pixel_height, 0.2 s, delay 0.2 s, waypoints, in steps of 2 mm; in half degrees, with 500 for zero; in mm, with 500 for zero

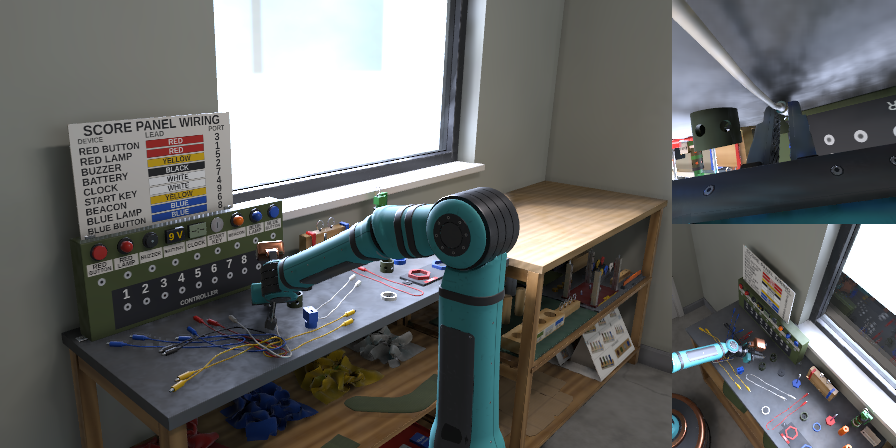R -169 639 1453, -20 58 79, -97 0 -24, 11. Camera 1508, 0 28 96, 100 -1 0

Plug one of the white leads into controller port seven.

R267285456481490502489
